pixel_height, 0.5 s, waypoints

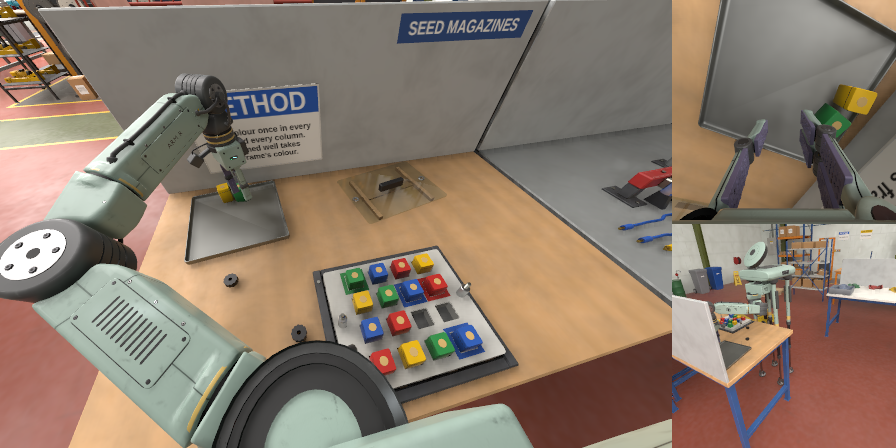R -265 401 501, 1 100 1, -67 0 74, 41. Base. Camera 497, 0 74 68, 100 0 0

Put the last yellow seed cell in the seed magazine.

R217176092499527502500 B500500500
